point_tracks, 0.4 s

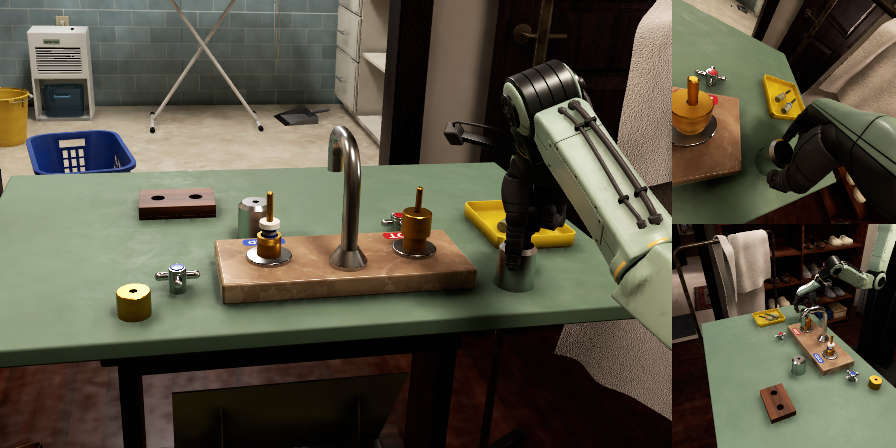R 249 31 1048, -4 92 38, 41 -33 85, 36, tips 19 18 149, 19 94 150, 8 52 89, -13 49 80. Base. Camera 1278, 4 -92 -39
0: (530.9, 161.0, 1.003)
1: (514.2, 252.9, 1.024)
2: (522.6, 238.4, 1.072)
3: (0.019, 0.018, 0.149)
4: (0.019, 0.094, 0.150)
5: (0.008, 0.052, 0.089)
6: (-0.013, 0.049, 0.080)
base: (0.000, 0.000, 0.000)

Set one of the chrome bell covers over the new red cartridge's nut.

0: (530.4, 162.6, 1.003)
1: (514.4, 253.1, 1.029)
2: (521.4, 241.0, 1.068)
3: (0.019, 0.026, 0.149)
4: (0.019, 0.089, 0.150)
